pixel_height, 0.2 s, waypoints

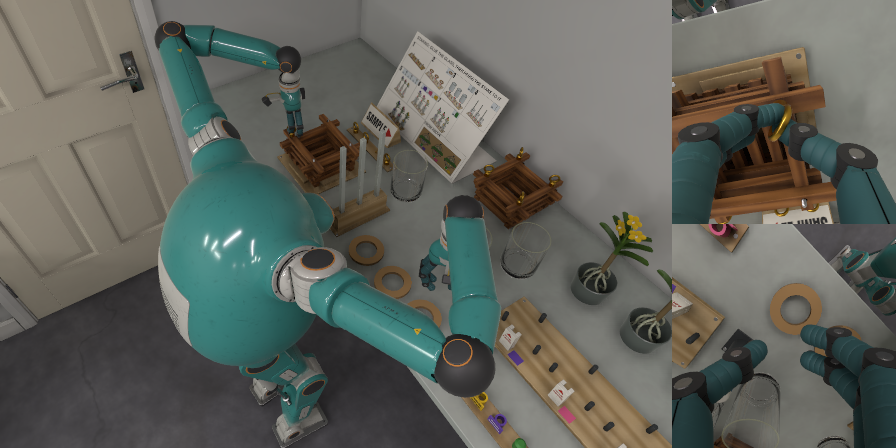R 245 972 619, 0 100 -1, -97 0 23, 25, tips 0 -22 146, 12 21 147, -12 20 146. L -123 1038 1221, 0 100 1, -29 -1 96, 1, tips 0 0 142, 12 -7 143, -12 -31 146. Base. Camera 1178, 1 78 63, 100 -1 0

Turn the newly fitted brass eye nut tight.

R442282206500500500499t500501500i500500500m500500500 L292127138499557501499t500485490i500510496m500500500 B500500500
